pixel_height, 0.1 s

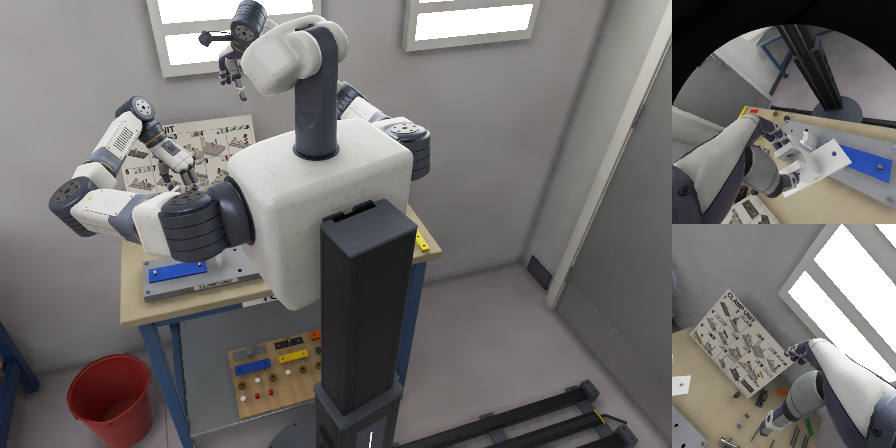R -260 554 1236, 0 100 0, -54 0 84, 96, tips 15 -12 123, 21 106 124, 4 106 125, -13 107 122, -28 104 102. L -398 770 1070, 0 100 0, -93 0 38, 38, tips 15 -18 124, 24 -71 125, 6 -72 126, -10 -43 56, -22 -42 51. Base. Camera 1015, 1 63 77, 100 -2 0

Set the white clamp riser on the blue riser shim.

R233087462 L177193249499519500485t502475494i499513497m500513495r500500499l500500500 B500500500
